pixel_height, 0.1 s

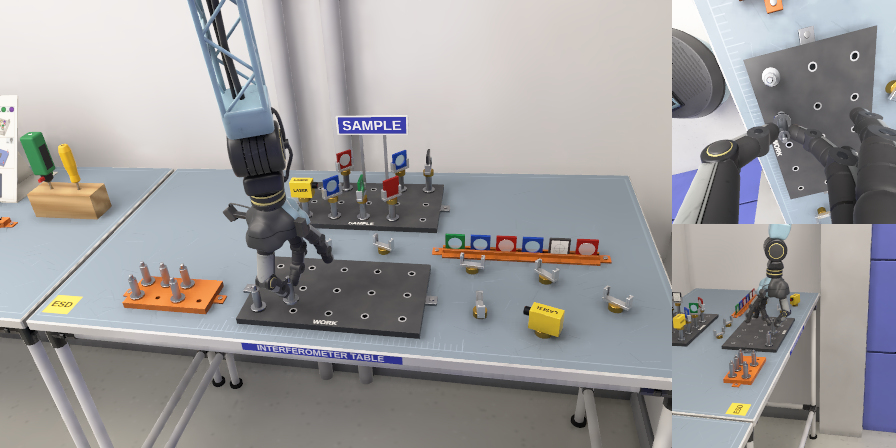R -154 653 890, 4 100 6, 49 -7 87, 10, tips 0 -18 175, 30 95 177, 0 15 177, -30 95 177. Base. Camera 737, -5 52 85, 100 10 0

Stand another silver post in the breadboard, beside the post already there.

R288285073500501500490t500512495i500500500m500481492r500500500 B500500500
